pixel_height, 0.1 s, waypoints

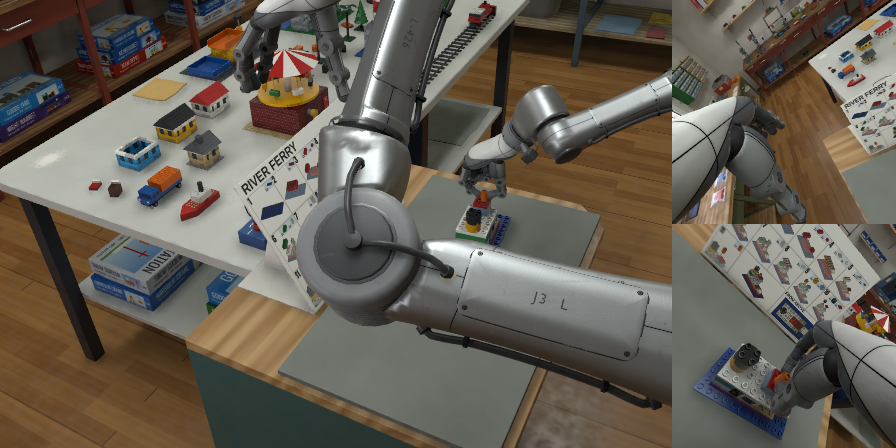R 258 822 1160, 10 99 4, -91 8 41, 2, tips 18 38 122, 18 65 124, 7 48 68, -11 47 60. L -65 358 765, 0 100 0, 91 0 -42, 104, tips 9 10 133, 25 -112 135, 6 -113 135, -11 -113 131. Base. Camera 957, -4 60 80, 100 6 0

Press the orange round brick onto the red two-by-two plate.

R484195134500500500498t500508497i501492497m500500500r500499500 L301081599500500500500 B500500500
